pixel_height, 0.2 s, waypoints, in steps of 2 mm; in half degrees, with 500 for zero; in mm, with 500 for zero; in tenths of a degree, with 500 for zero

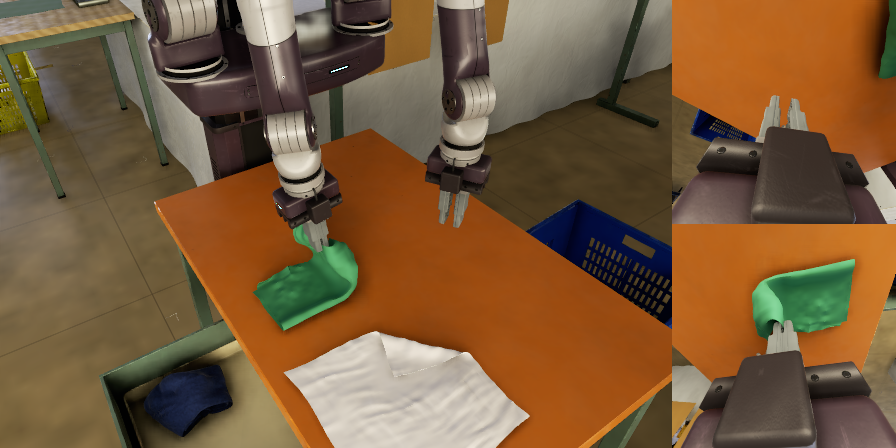R -47 572 682, 12 99 8, -84 15 -52, 2. L 187 568 737, -1 100 -1, -89 0 46, 15. Base. Camera 1481, -2 62 79, 100 3 0

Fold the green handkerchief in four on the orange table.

R296251451507500489501 L451215456 B500500500
